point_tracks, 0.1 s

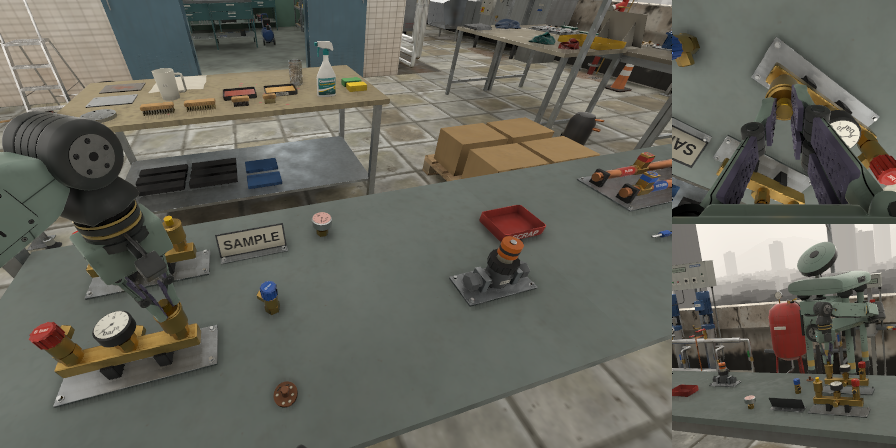R -263 115 458, 0 76 65, -63 51 -59, 14. Base. Head -7 40. Camera 538, 0 -76 -65
0: (124.5, 241.8, 0.380)
1: (171.2, 292.0, 0.468)
2: (149.6, 306.6, 0.448)
base: (0.000, 0.000, 0.000)
head: (-0.126, 0.702)

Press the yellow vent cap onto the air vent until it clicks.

0: (126.8, 245.4, 0.384)
1: (168.6, 297.3, 0.468)
2: (155.6, 306.2, 0.456)
head: (-0.124, 0.702)
